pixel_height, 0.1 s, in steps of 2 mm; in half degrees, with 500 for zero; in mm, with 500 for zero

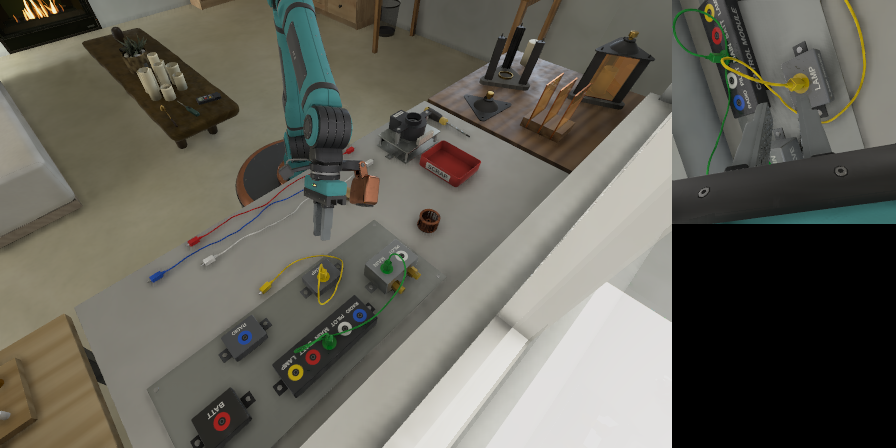R -40 590 448, -8 81 -58, -50 48 72, 24. Camera 1533, -1 78 62, 100 1 0

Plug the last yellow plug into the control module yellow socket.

R313234468503550456500
